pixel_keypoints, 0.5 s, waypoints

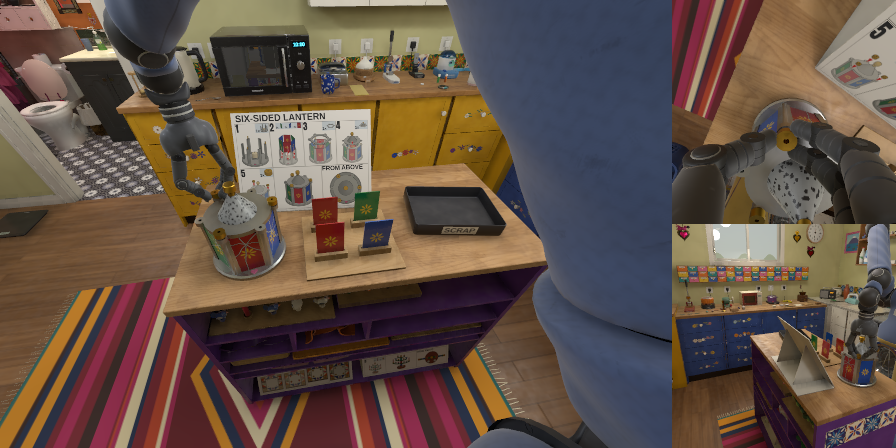R -307 -82 654, 9 77 63, 82 -42 40, 12, tips 0 -19 176, 15 16 178, -15 15 178. Camera 555, 0 -73 -68

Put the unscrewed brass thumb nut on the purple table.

R357378492375451491380444494t500505498i500495498m500495498
